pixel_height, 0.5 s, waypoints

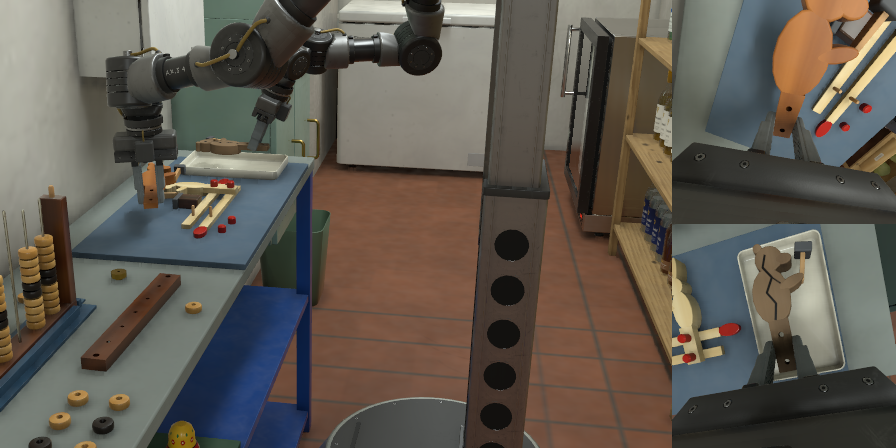R -176 523 1913, -37 93 6, 15 0 99, 25. L -337 526 1539, 4 100 -2, 99 -4 13, 25. Base. Camera 606, 0 35 94, 100 -1 0

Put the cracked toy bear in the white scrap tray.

R254142083500501500475 L167194080492424493475 B500500500
